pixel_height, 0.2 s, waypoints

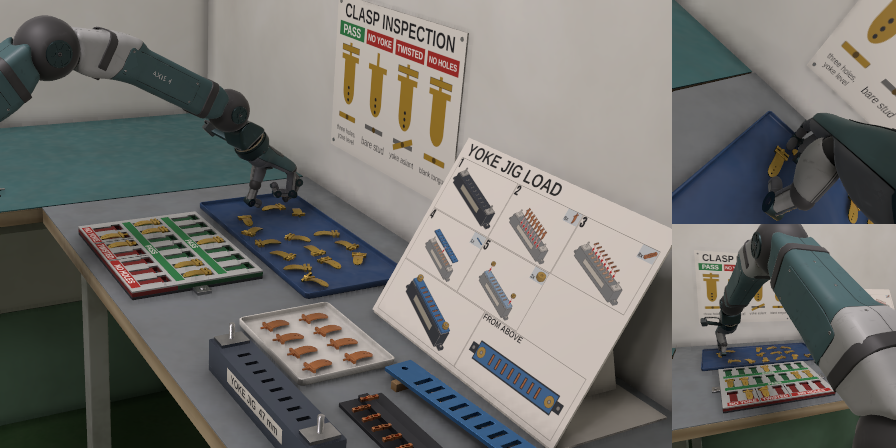R -87 659 1826, -4 100 6, 84 0 54, 29, tips 15 16 109, 16 77 108, 6 43 73. Base. Camera 672, 2 35 94, 100 -6 0

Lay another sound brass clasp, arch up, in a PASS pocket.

R273209003506508504501t501500498i500502500m500500501 B500500500
